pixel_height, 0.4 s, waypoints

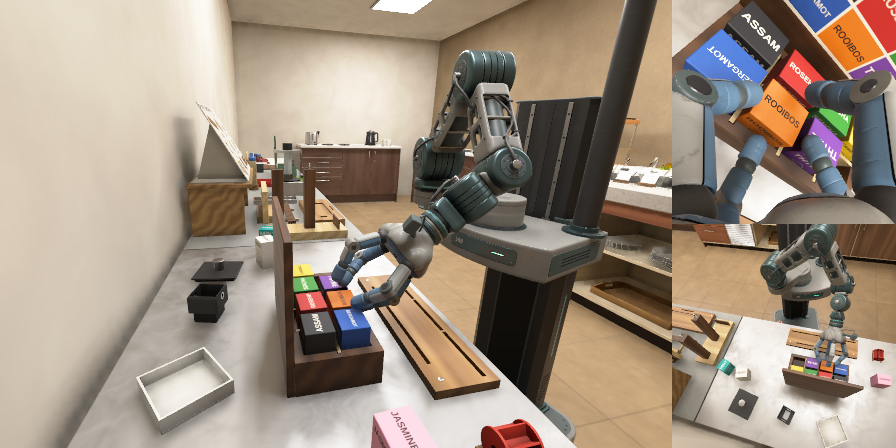R 35 268 510, -78 60 -19, -24 0 97, 58, tips 0 -38 157, 38 0 157, 0 38 158, -38 0 157. Camera 376, 1 28 96, 100 -2 0

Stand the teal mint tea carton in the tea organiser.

R350267141501501495499t500500500i501500500m500500500r500500500
